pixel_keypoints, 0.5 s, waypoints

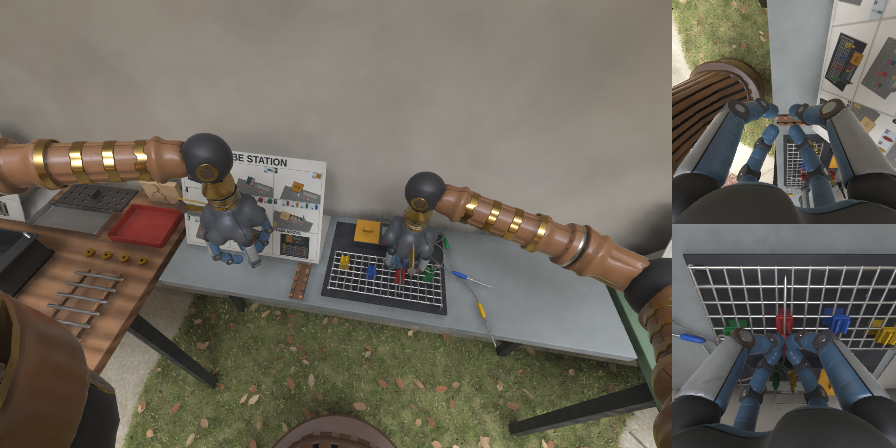R 185 105 844, 1 61 79, -58 -65 50, 7, tips 0 -13 176, 14 3 177, 2 14 177, -13 -3 176. L -211 68 725, 1 63 78, -57 -63 52, 29, tips 0 24 179, 25 0 179, 0 -24 179, -24 0 179. Base. Camera 769, 0 -64 -77

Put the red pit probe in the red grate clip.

R572520506566560508561553503t500509495i485498490m498484490r514503491 L398493501406528503417553498t500500501i500500500m500500500r500500500 B500500500
